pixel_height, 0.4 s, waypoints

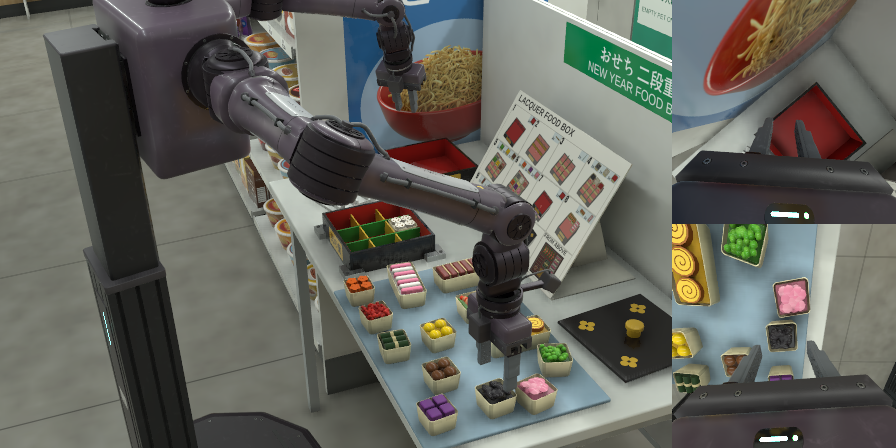R 201 888 1059, 0 100 0, 41 0 -91, 63. L 125 805 1979, 14 95 29, 89 1 -45, 30. Base. Camera 980, -3 50 87, 100 6 0

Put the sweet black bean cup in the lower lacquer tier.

R495367093 L405105175 B500500500
